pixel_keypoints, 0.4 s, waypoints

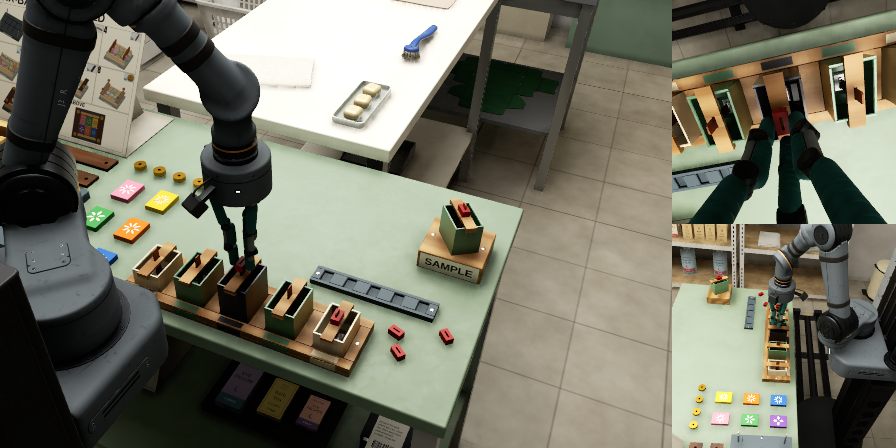R -147 52 1078, -2 77 64, -99 6 -11, 17. Base. Camera 847, 3 -77 -63

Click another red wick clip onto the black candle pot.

R403474511414559510403560512
